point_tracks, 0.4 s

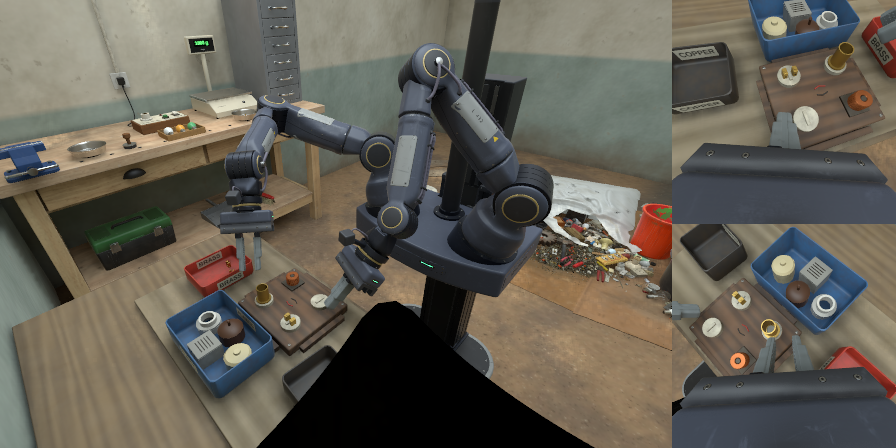R -193 92 756, 6 100 -2, -100 6 -5, 23. L -9 167 718, -60 78 19, -39 -49 78, 0. Base. Camera 591, -2 -84 -54
0: (246.1, 210.9, 0.759)
1: (258.7, 263.5, 0.757)
2: (239.4, 264.7, 0.755)
10: (365.3, 258.7, 0.695)
11: (328.9, 298.2, 0.726)
12: (332.4, 304.4, 0.710)
base: (0.000, 0.000, 0.000)

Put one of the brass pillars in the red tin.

0: (253.8, 240.2, 0.692)
1: (284.9, 288.7, 0.712)
2: (266.9, 298.2, 0.689)
10: (365.4, 258.8, 0.696)
11: (328.9, 298.3, 0.726)
12: (332.5, 304.5, 0.710)
